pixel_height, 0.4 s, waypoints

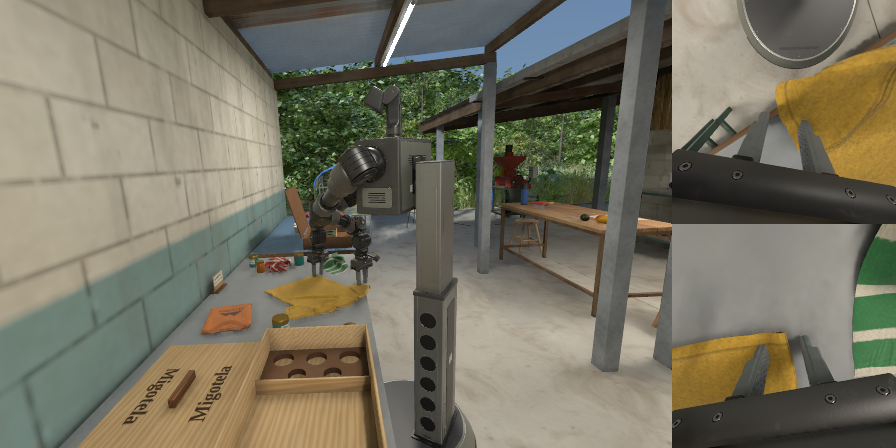R -131 585 1632, -8 99 6, 75 2 66, 38. L 98 585 1480, -2 100 -2, -75 -2 -66, 35. Base. Camera 602, -1 19 98, 100 5 0

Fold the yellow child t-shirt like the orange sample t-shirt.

R317273013 L361281014500500500500 B500500500
